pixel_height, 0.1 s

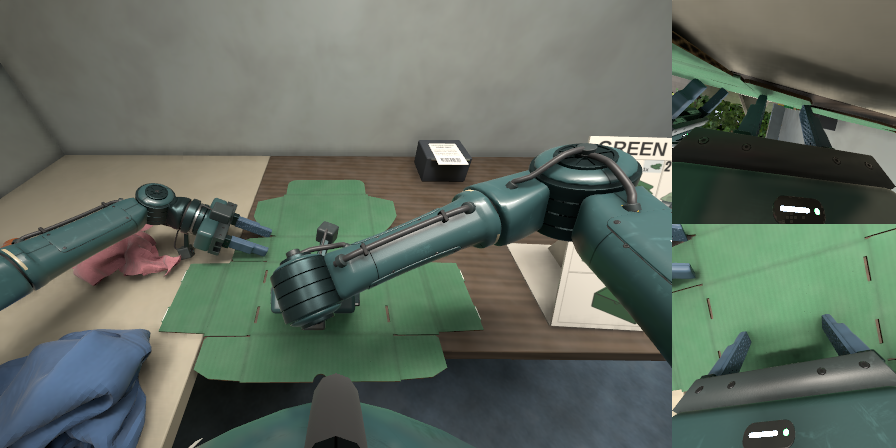R -31 424 279, 0 86 51, 100 0 0, 100. L -152 424 419, 88 48 2, -4 4 100, 47. Base. Head 0 42. Camera 442, 0 67 74, 100 0 0

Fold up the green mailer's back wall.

R318301005498500500501 L263240029513503499499 B500500500 E501500
